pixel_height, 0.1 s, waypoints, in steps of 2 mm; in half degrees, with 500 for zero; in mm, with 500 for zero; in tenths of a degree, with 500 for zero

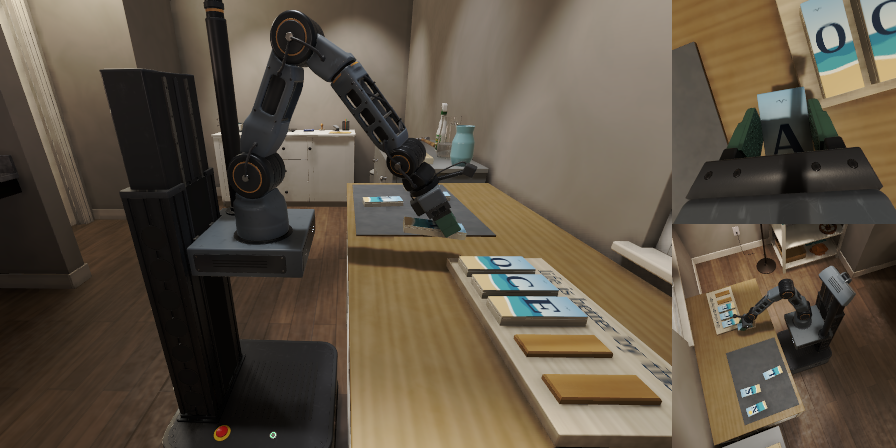R 264 287 697, 57 81 -10, -16 -1 -99, 55. Base. Camera 1183, 0 38 93, 100 1 0

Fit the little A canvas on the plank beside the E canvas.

R467235448502504503490 B500500500
